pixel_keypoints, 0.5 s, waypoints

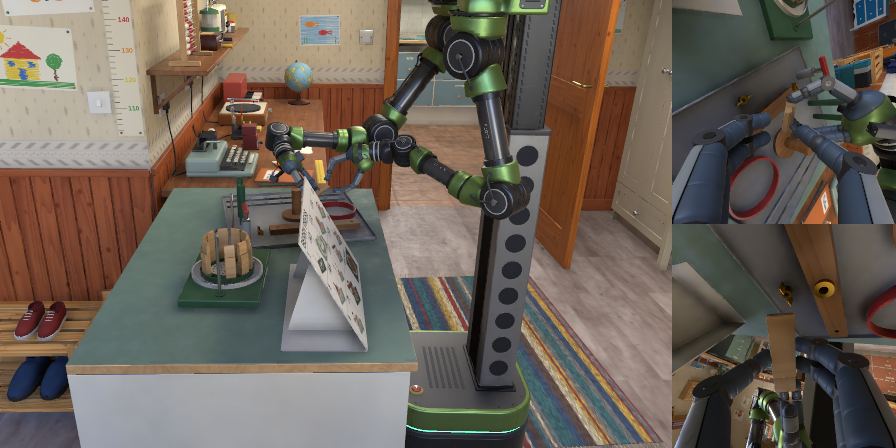R -72 -91 1868, 59 81 -6, 21 -9 97, 20, tips 0 -20 144, 12 18 146, -12 17 146. L -7 -125 1852, -73 64 22, -65 -76 7, 28, tips 0 23 145, 12 -22 147, -12 -22 146. Base. Camera 790, 2 -92 -39

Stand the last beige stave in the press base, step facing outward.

R453408500474455504476454497t500525489i500478490m500477490 L519405500487439502494450502t500490500i500510500m500509500 B500500500
